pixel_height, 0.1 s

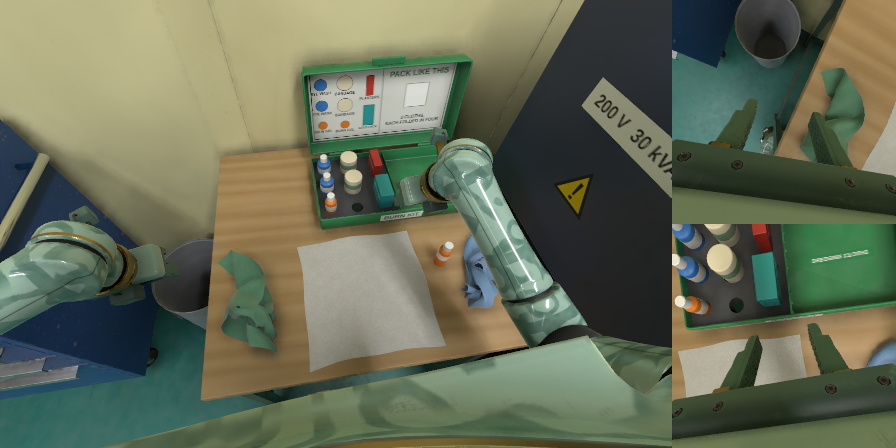R 164 515 412, -11 88 46, 97 0 24, 54. L -324 501 222, -13 94 33, 94 1 34, 60. Base. Head -11 56. Camera 660, 0 83 56, 100 0 0

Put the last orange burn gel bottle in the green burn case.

R428208149499501500500 L152276159 B500500500 E500500
